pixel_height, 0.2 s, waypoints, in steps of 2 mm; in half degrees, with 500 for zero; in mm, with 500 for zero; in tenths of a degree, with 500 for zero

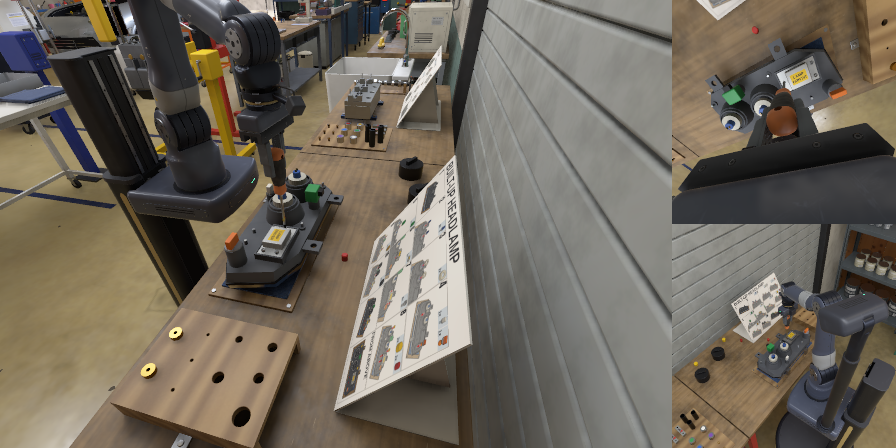R -133 302 569, 0 100 0, -40 0 -92, 32. Base. Camera 1417, -2 63 78, 100 3 0

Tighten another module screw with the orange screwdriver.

R274168555500501500468 B500501500
